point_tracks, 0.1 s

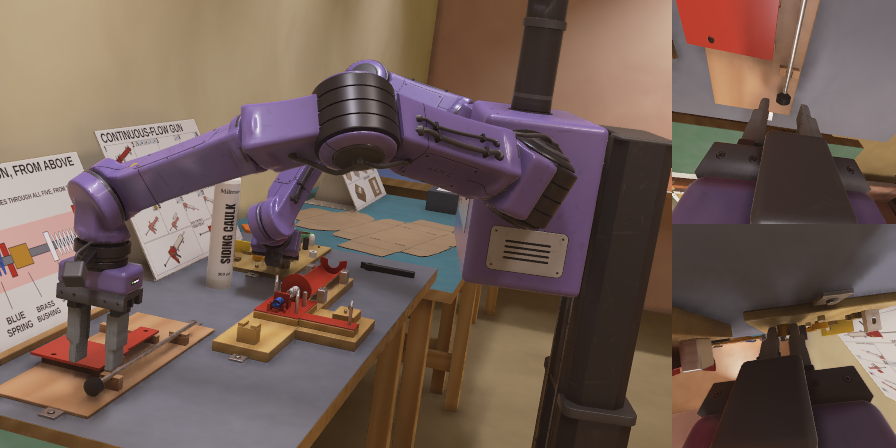R -116 76 1819, 3 40 92, -99 -13 9, 18. L -308 168 1104, -12 97 21, 95 17 -25, 41. Base. Camera 492, 12 -97 -21
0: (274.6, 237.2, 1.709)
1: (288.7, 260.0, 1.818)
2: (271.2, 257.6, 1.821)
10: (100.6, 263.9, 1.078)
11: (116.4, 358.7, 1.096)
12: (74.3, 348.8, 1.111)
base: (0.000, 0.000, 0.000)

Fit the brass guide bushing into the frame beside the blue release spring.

0: (274.7, 237.1, 1.709)
1: (287.7, 259.8, 1.818)
2: (272.3, 257.6, 1.821)
10: (100.5, 264.0, 1.078)
11: (116.3, 358.8, 1.096)
12: (74.2, 348.9, 1.111)
